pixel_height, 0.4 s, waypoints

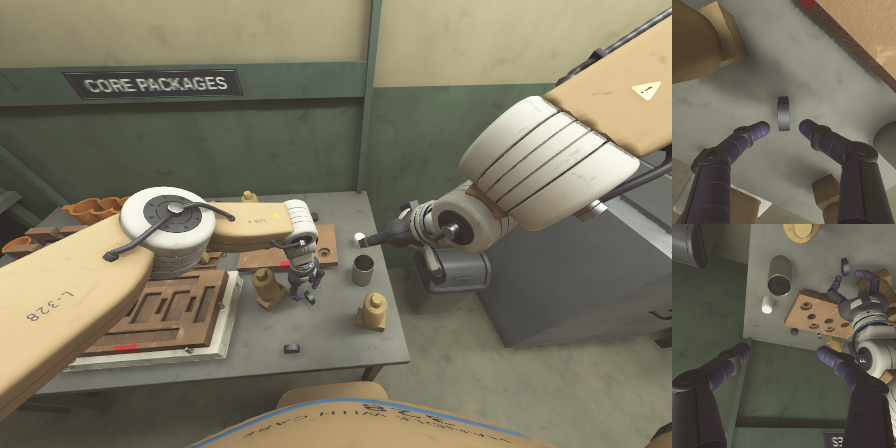R 101 355 292, -19 82 54, -94 0 -34, 70, tips 0 -44 146, 0 43 146. L -83 624 304, 0 100 0, 73 0 68, 30, tips 0 24 146, 0 -22 146. Base. Camera 688, 0 74 68, 100 0 0

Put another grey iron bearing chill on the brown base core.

R385235332500500500501t500499500i500500500 L308294035500500500492t500496500i500504500 B500500500
